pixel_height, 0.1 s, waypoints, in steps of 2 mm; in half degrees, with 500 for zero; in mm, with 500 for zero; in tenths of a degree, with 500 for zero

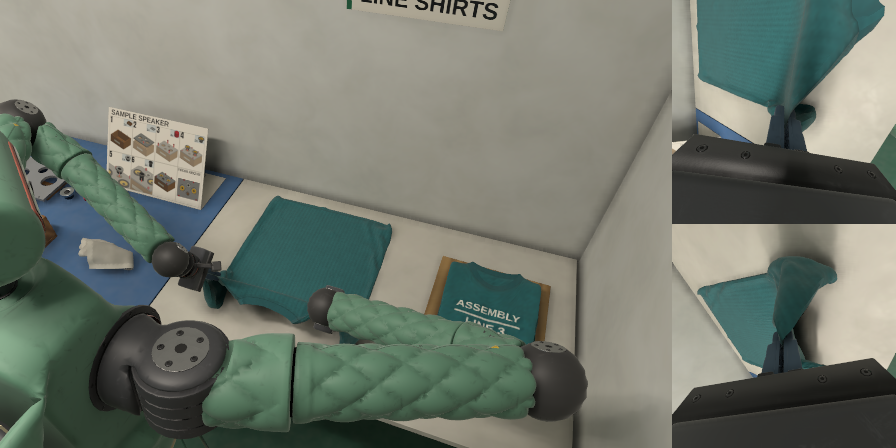R -14 1113 762, 4 85 53, -29 52 -80, 3. L -347 1112 883, 30 85 43, -29 51 -81, 3. Base. Camera 2059, 0 72 70, 100 0 0

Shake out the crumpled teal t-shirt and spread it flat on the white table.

R328320463501500500497 L212284464502500499498 B500500500
